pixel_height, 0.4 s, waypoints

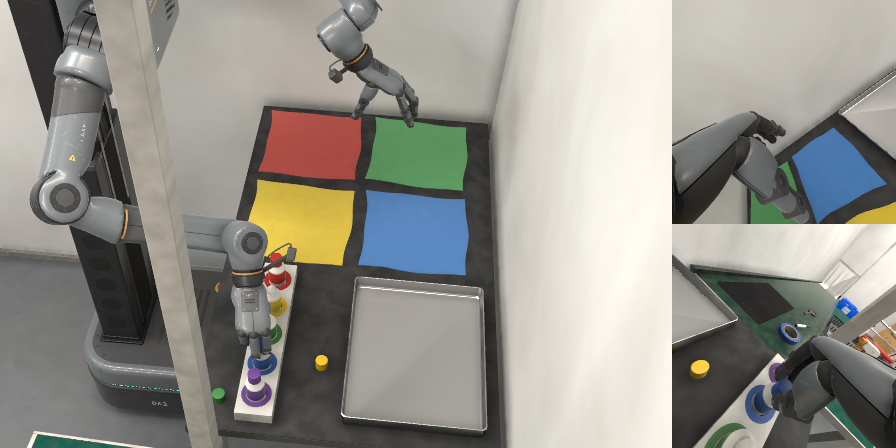R -117 1389 946, 2 100 -2, 9 -3 -100, 15, tips 16 29 122, 25 60 124, 6 62 123, -14 42 56. L 128 1146 1368, 0 100 0, -100 0 9, 96, tips 17 13 122, 29 -106 123, 6 -107 125, -18 -107 121. Base. Camera 1492, 2 74 68, 100 -2 0

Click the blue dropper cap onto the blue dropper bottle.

R260345097502500501485t503524492i499490496m500489496r500500501 L384117345500500500500 B500500500
